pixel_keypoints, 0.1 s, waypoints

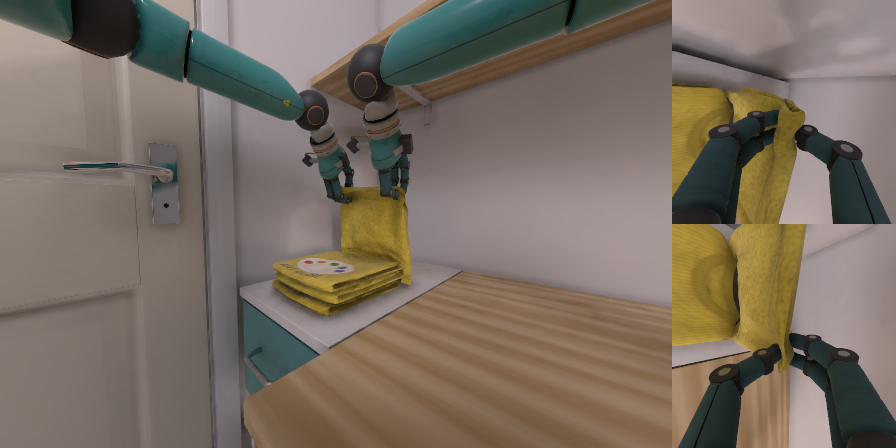R 132 -71 491, 34 62 70, 44 -77 46, 1, tips 0 -8 144, 12 11 146, -12 9 145. L 30 -79 608, 34 61 72, 44 -78 45, 3, tips 0 10 143, 12 -9 145, -12 -10 145. Base. Head 16 4. Camera 179, 0 -100 -7

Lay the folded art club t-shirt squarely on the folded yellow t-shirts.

R544387473554460484556453478t500520489i500481491m500484492 L490404486508457482505464487t500480490i500515493m500515494 B500500500 E500501
